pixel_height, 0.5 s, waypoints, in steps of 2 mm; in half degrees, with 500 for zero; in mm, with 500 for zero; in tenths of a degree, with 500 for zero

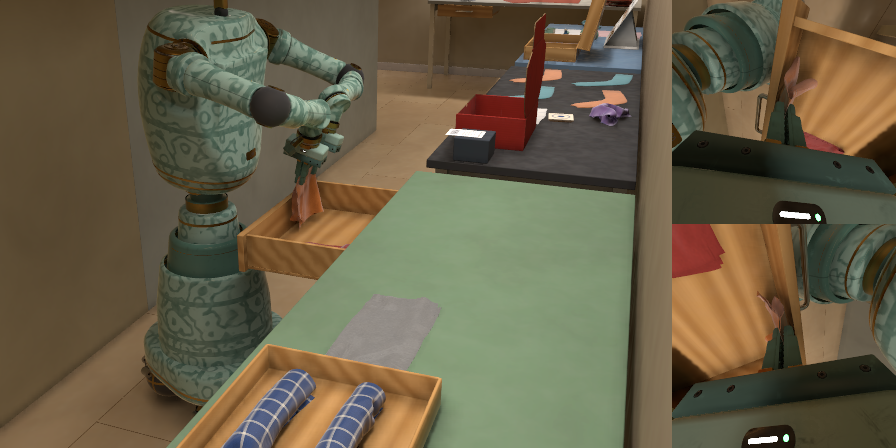R -103 681 2008, -20 95 26, -91 -28 31, 3. L -72 681 2099, -32 95 -8, 90 27 -34, 3. Base. Camera 1512, 0 38 93, 100 0 0

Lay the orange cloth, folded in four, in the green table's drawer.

R339214370497501492498 L349202371498499493499 B500500500
